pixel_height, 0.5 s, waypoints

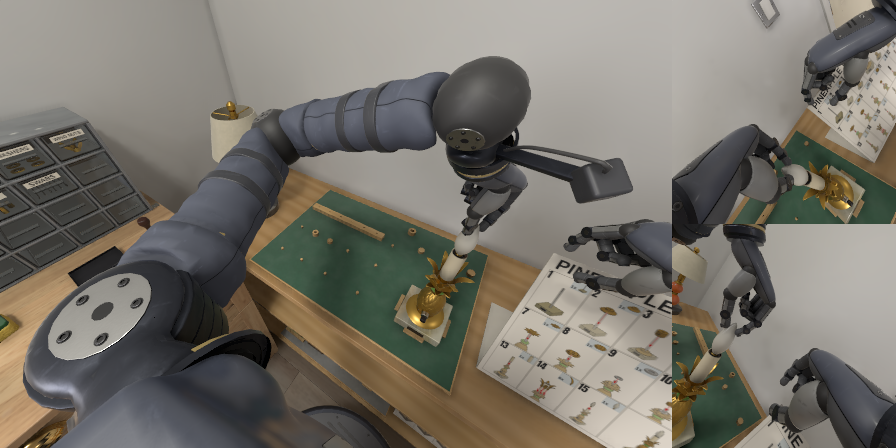R 357 284 205, -4 87 49, -7 -49 87, 17, tips 15 25 125, 15 69 125, 6 43 74, -10 40 66, -21 39 59. L 223 269 262, 1 100 1, -86 1 -52, 3, tips 12 -34 124, 19 -59 125, 7 -44 71, -10 -41 65, -21 -40 58. Base. Camera 613, 0 71 71, 100 0 0

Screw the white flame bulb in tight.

R579260329t500500500i500500500m500500499r500500500l500500500 L475225344500500500497t492496500i507503500m500500499r500500500l500500500 B500500500
